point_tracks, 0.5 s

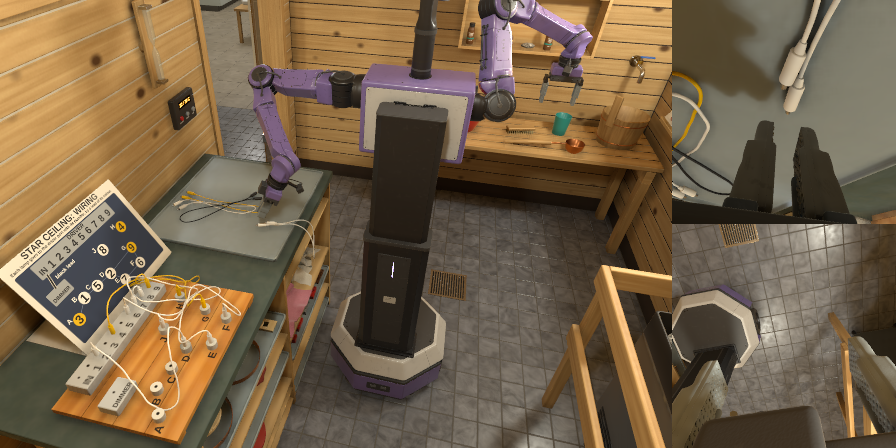R 789 -443 1643, -1 79 62, 97 16 -19, 94. L -258 -41 1595, -46 73 51, 12 62 -78, 18. Base. Camera 1023, 1 -79 -62
0: (566.7, 65.4, 1.569)
1: (539.2, 97.2, 1.653)
2: (573.1, 100.6, 1.632)
10: (274.4, 184.5, 1.534)
11: (260.7, 214.4, 1.580)
12: (260.7, 207.9, 1.609)
base: (0.000, 0.000, 0.000)

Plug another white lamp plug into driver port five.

0: (566.7, 65.4, 1.568)
1: (539.3, 97.3, 1.653)
2: (573.1, 100.6, 1.632)
10: (272.4, 198.0, 1.559)
11: (250.7, 223.0, 1.594)
12: (251.4, 216.4, 1.623)
